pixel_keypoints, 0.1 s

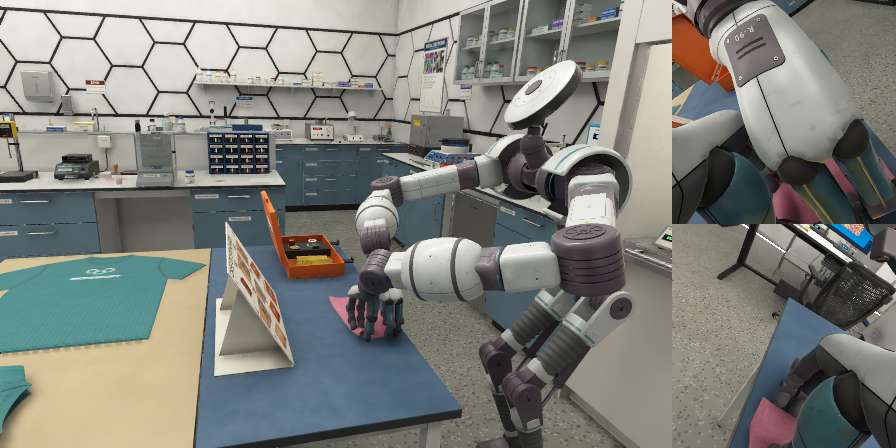R 152 292 1248, -2 96 28, 14 28 -95, 40, tips 22 28 153, 34 88 155, 9 88 155. L 74 296 1227, -5 96 27, 36 27 -89, 44, tips 22 -23 154, 34 -89 154, 9 -88 154. Base. Camera 1445, 3 -96 -28

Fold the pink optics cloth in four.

R552592505549642501553655508t500501500i500495500m500495500 L527596505528660509520646502t500495500i500504500m500505500 B500500500
